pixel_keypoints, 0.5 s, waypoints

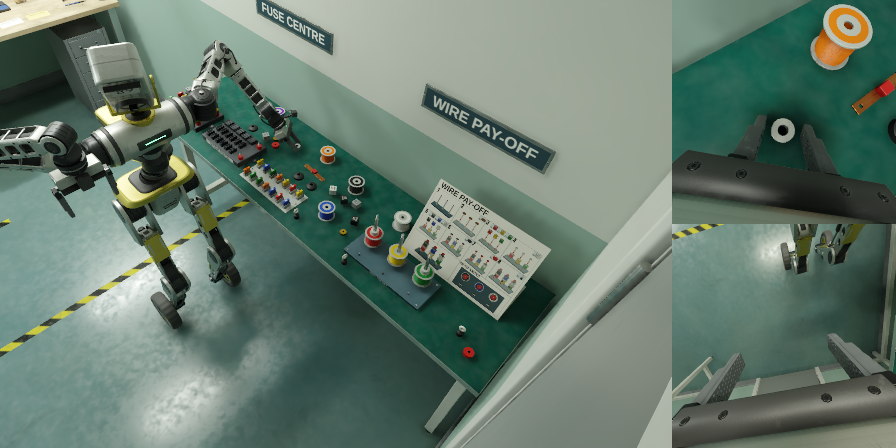R -644 -62 1162, -4 64 77, 71 -52 48, 110. L -178 -358 1980, 54 58 61, -9 76 -64, 46. Base. Camera 1315, 4 -64 -77

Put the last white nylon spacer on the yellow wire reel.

L444352500460383508460379493 B500500500
